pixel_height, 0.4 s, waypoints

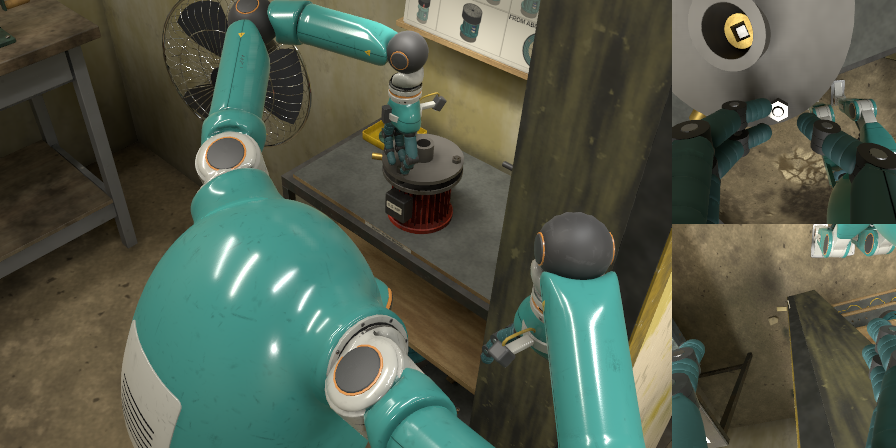R 218 723 508, 0 100 0, -53 0 85, 126, tips 0 -75 146, 12 74 147, -12 74 147. L 102 837 1120, -2 100 0, 32 0 -95, 20, tips 0 19 145, 12 -18 146, -12 -17 146. Base. Camera 1024, -2 66 75, 100 3 0

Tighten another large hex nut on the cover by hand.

R535390301 L402163180502400499501t500500500i500501500m500500500 B500500500
